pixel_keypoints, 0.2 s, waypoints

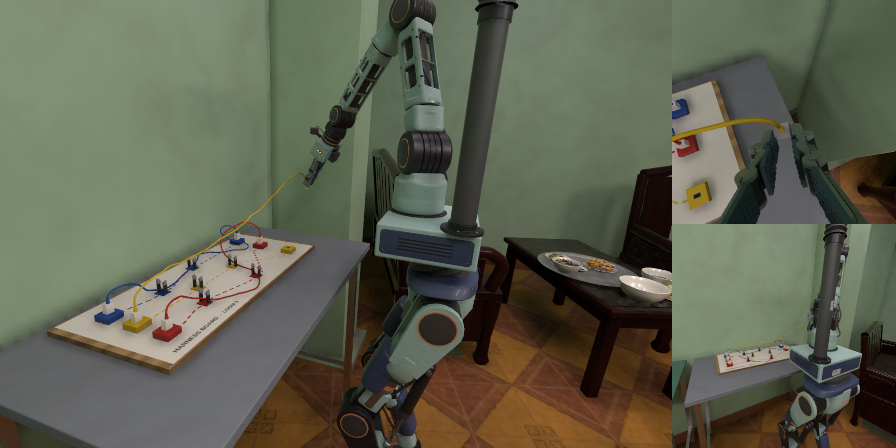R -100 -164 1286, -43 67 61, 48 -40 78, 17. Base. Camera 456, 4 -96 -29

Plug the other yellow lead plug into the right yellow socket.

R478398506461433511465432501
